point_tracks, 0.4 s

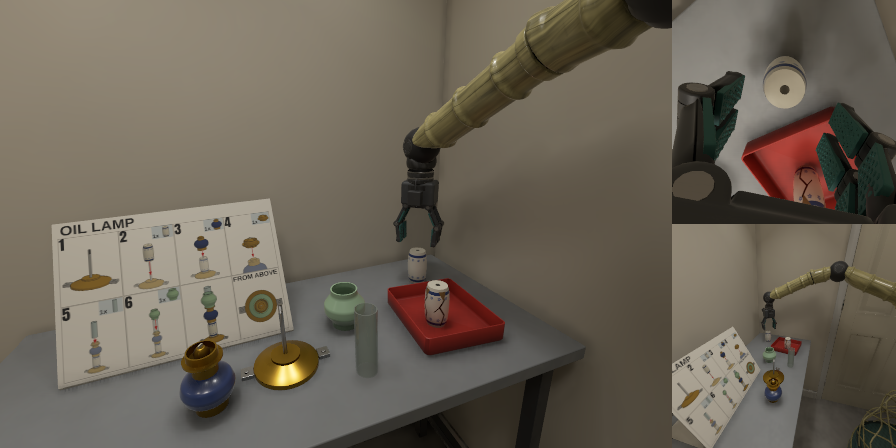R 213 33 818, 4 95 31, 86 12 -49, 76. Base. Camera 422, -5 -95 -30
0: (418.8, 190.4, 0.782)
1: (399.3, 233.2, 0.842)
2: (435.8, 238.4, 0.795)
base: (0.000, 0.000, 0.000)

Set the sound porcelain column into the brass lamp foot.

0: (418.8, 197.3, 0.796)
1: (399.6, 238.9, 0.856)
2: (435.4, 244.3, 0.809)
